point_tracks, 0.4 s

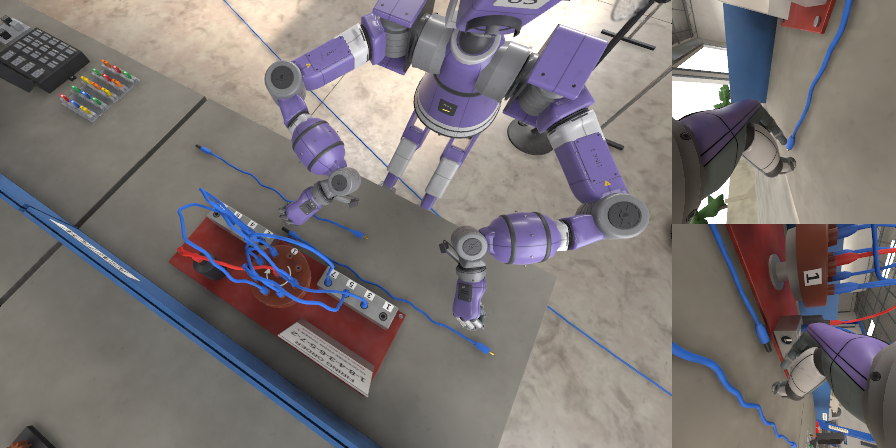R -140 -39 908, -57 -10 82, -58 76 -31, 13, tips 15 27 124, 15 66 125, 6 43 74, -10 41 66. L 361 243 784, 61 61 50, 52 -79 32, 13, tips 15 -28 124, 15 -67 125, 6 -44 74, -10 -40 66. Base. Camera 871, -1 -39 -92
0: (307.8, 213.0, 0.810)
1: (291.1, 205.9, 0.913)
2: (284.3, 214.1, 0.903)
3: (0.015, 0.027, 0.124)
4: (0.015, 0.066, 0.125)
5: (0.006, 0.043, 0.074)
6: (-0.010, 0.041, 0.066)
10: (456.8, 294.8, 0.724)
11: (478.6, 312.2, 0.789)
12: (473.7, 323.6, 0.779)
13: (0.015, -0.028, 0.124)
14: (0.015, -0.067, 0.125)
15: (0.006, -0.044, 0.074)
16: (-0.010, -0.040, 0.066)
base: (0.000, 0.000, 0.000)

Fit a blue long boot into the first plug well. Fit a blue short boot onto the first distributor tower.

0: (307.5, 212.7, 0.811)
1: (291.0, 205.7, 0.914)
2: (284.0, 213.9, 0.904)
3: (0.014, 0.027, 0.124)
4: (0.015, 0.067, 0.125)
5: (0.006, 0.043, 0.075)
6: (-0.010, 0.041, 0.065)
10: (456.5, 294.5, 0.724)
11: (478.3, 312.0, 0.789)
12: (473.5, 323.3, 0.779)
13: (0.016, -0.027, 0.124)
14: (0.015, -0.066, 0.125)
16: (-0.010, -0.041, 0.065)
base: (0.015, 0.039, -0.001)
